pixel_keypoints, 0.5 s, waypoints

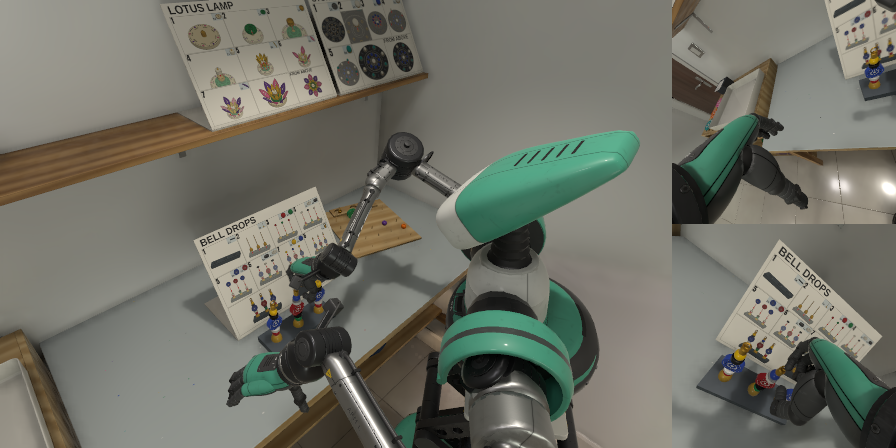R -91 179 1031, -9 78 62, -65 -52 56, 14, tips 18 26 106, 17 66 106, 6 44 74, -10 40 66, -22 39 59. L -112 307 706, 0 83 56, 95 17 -26, 96, tips 15 12 123, 21 -106 124, 4 -106 125, -13 -107 122, -28 -104 102. Base. Camera 883, 0 -83 -56

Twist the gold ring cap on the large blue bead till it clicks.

R466557509469613506460598510t500500500i499501503m500500499l501500499 L430690501
